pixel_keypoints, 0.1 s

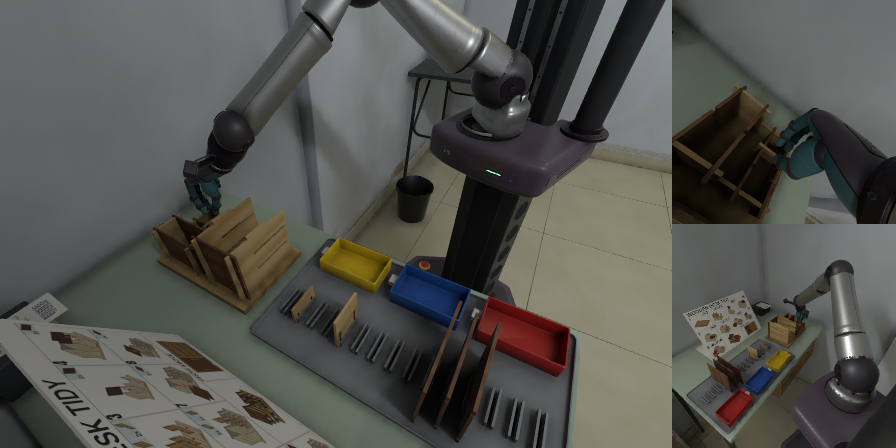R -299 -35 782, 1 78 62, -91 -25 34, 10, tips 13 34 124, 21 60 126, 4 58 123, -10 40 66, -21 39 59. Base. Camera 558, -5 -75 -66

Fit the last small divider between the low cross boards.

R350368434373447439360442443t501499500i502502500m502502502r500500500l500500500 B500500500
